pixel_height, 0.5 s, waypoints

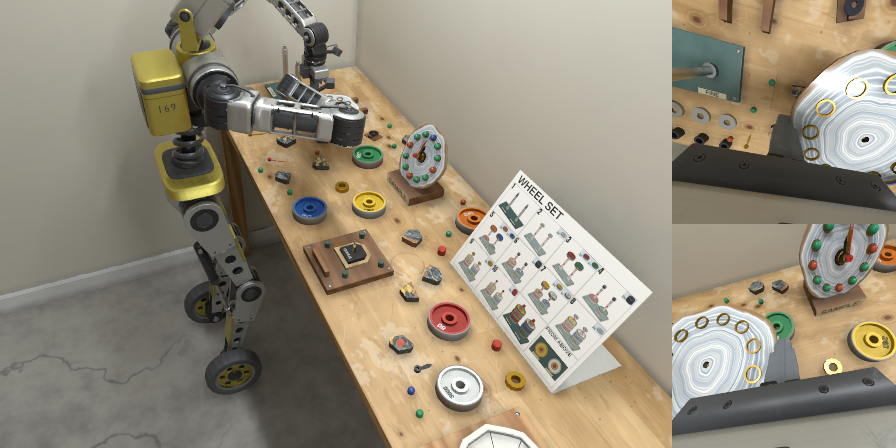R 33 928 1480, 69 70 20, 32 -5 -94, 0. L -51 934 1665, -3 100 5, 40 6 -91, 0. Base. Camera 1088, 1 66 75, 100 -2 0

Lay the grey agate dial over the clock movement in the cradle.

R336121163505493501501 L315096158495502497500 B472500500
